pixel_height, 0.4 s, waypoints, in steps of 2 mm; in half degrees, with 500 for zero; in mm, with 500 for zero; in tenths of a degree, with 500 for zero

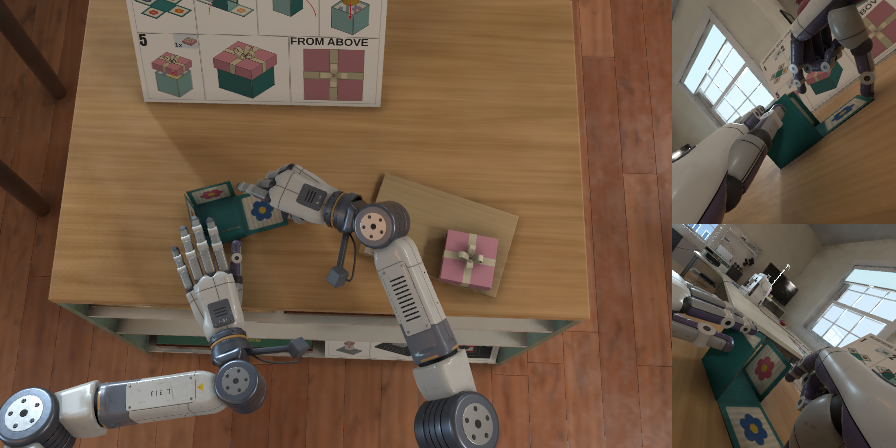R -109 1261 410, -53 81 26, -75 -58 31, 55, tips 14 -1 124, 15 95 126, 6 44 74, -10 40 66, -21 39 60. L -190 1309 302, -24 76 61, 21 65 -73, 32, tips 56 -104 74, 27 -148 91, 4 -154 101, -17 -145 97, -40 -120 89. Base. Camera 2023, 1 96 28, 100 -1 0

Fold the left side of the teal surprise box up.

R261199385500500501501t503499500i500500500m500500500r500500499l500500500 L217270354498500500483t500500500i500510511m501502503l500498497 B500500500
